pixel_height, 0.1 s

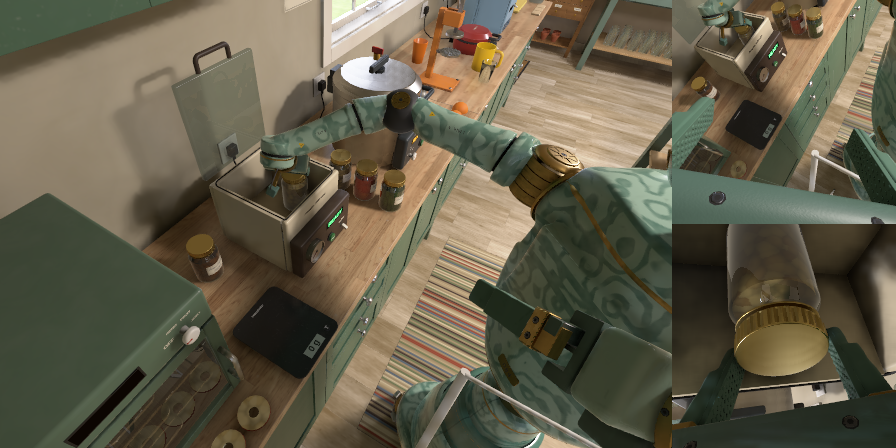R -101 662 813, 8 77 63, -99 0 13, 68. L 185 280 149, -15 60 78, 90 41 -15, 110. Camera 866, 2 74 68, 100 -3 0

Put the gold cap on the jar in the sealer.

R292171197499500500490 L539319586500500500500
